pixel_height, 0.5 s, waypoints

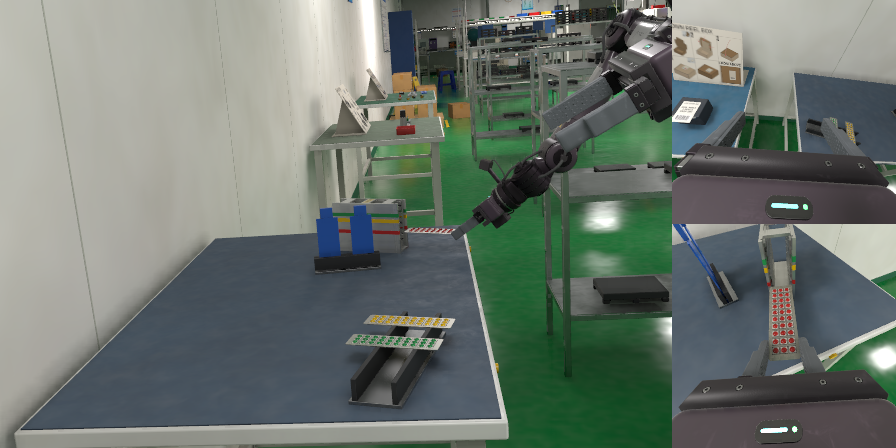R 255 448 1740, -72 60 35, 44 0 90, 42. L 225 101 790, -86 49 16, 16 -6 99, 110. Base. Camera 502, -2 23 97, 100 8 0

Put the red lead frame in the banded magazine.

R429229054500500500490 L562125401 B500500500
